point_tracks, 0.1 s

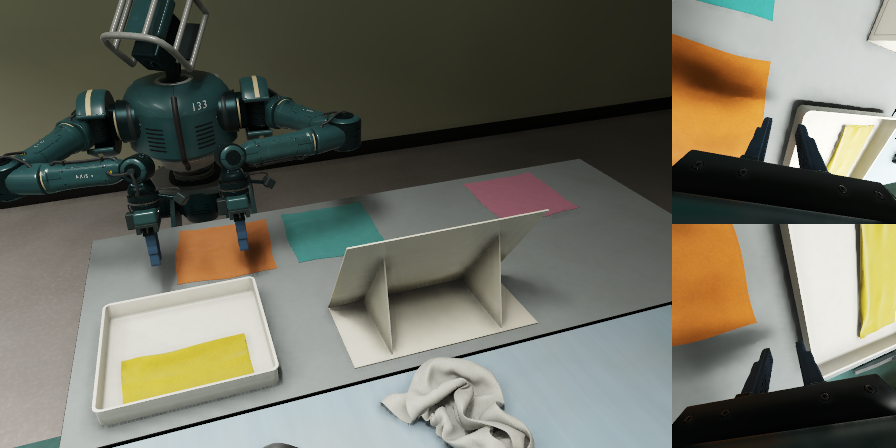R -416 77 1229, 10 96 28, 25 24 -94, 33. L -222 44 1272, 10 96 28, 24 25 -94, 33. Base. Camera 807, -2 -85 -53
0: (144.7, 206.4, 1.196)
1: (155.7, 253.1, 1.254)
2: (154.2, 260.1, 1.204)
10: (234.6, 192.8, 1.239)
11: (243.0, 244.8, 1.247)
12: (241.3, 238.6, 1.297)
base: (0.000, 0.000, 0.000)

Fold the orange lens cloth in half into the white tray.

0: (155.3, 199.8, 1.236)
1: (165.5, 242.6, 1.305)
2: (164.5, 251.1, 1.257)
10: (241.8, 187.0, 1.277)
11: (249.3, 237.0, 1.297)
12: (247.3, 229.2, 1.345)
